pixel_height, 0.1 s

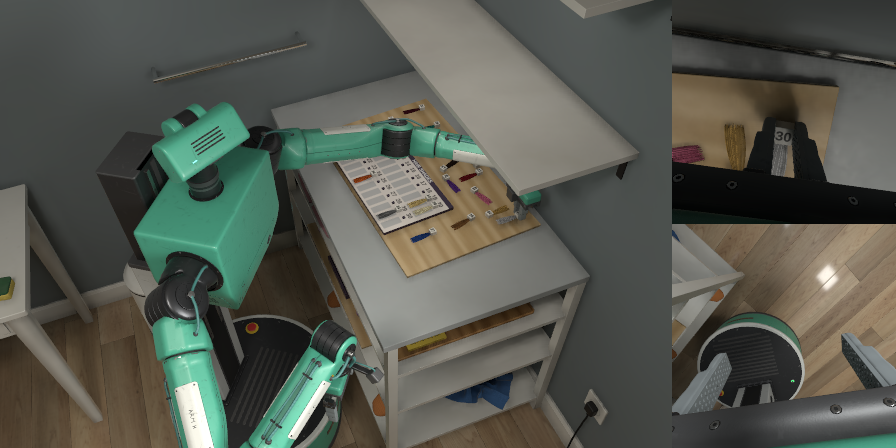R -80 1285 670, 0 100 -1, -29 -1 -96, 110. L 446 1358 1264, 4 100 1, 30 0 -95, 17. Base. Camera 1389, -5 73 68, 100 7 0

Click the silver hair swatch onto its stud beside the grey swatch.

R340392104 L519207052500500500483 B500500500
